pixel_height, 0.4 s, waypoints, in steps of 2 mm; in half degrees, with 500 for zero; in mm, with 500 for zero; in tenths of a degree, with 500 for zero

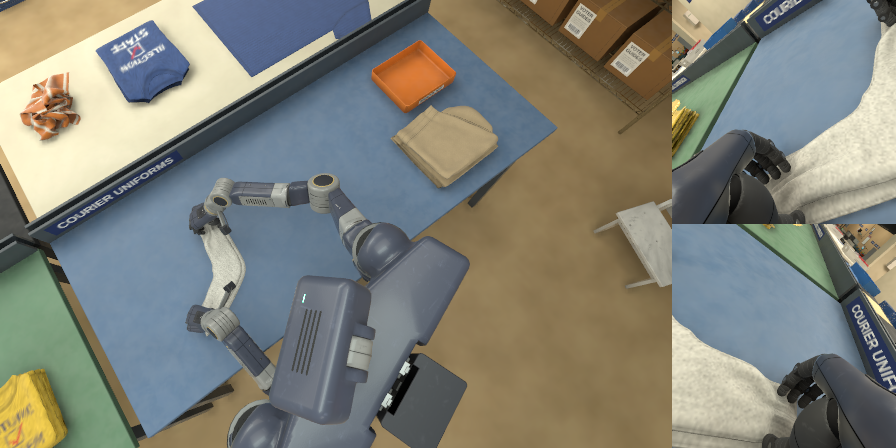R -450 1195 409, -1 100 4, -96 0 -29, 44, tips 15 17 124, 21 76 125, 4 76 125, -13 77 122, -28 78 109. L -417 1195 111, 0 100 -2, 97 0 -25, 44, tips 15 -17 124, 21 -76 126, 4 -76 125, -13 -77 121, -27 -79 109. Base. Camera 2016, -1 94 33, 100 1 0

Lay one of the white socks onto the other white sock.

R208226419500500500501t500500500i500500500r500500500l500500500 L208315418500500500501t500500500m500500500r500500500l500500500 B500500500
